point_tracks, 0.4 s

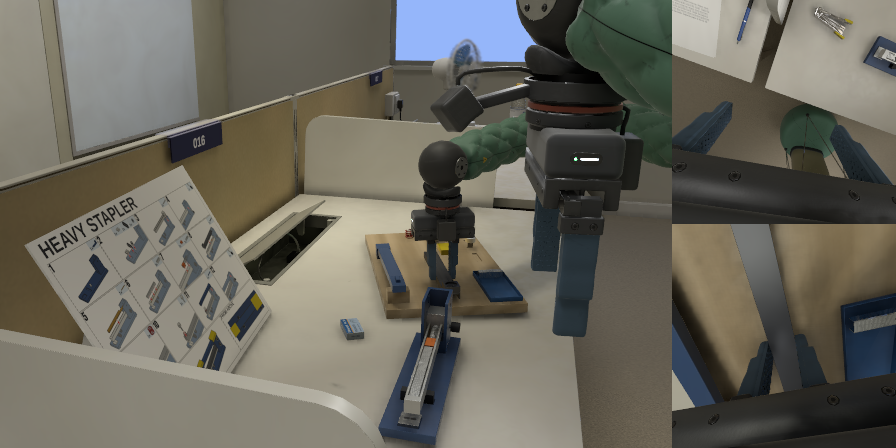R 202 92 1241, 4 96 29, 100 -5 3, 26. L 166 45 491, 1 96 30, 16 -29 94, 110. Camera 500, 0 -95 -30
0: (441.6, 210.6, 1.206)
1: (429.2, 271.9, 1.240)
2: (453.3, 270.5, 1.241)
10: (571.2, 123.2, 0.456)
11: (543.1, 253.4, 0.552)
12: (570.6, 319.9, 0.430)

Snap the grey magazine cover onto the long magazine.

0: (435.5, 183.7, 1.149)
1: (429.2, 248.2, 1.184)
2: (440.4, 247.8, 1.184)
10: (571.9, 123.2, 0.455)
11: (543.4, 253.5, 0.552)
12: (571.0, 320.0, 0.429)
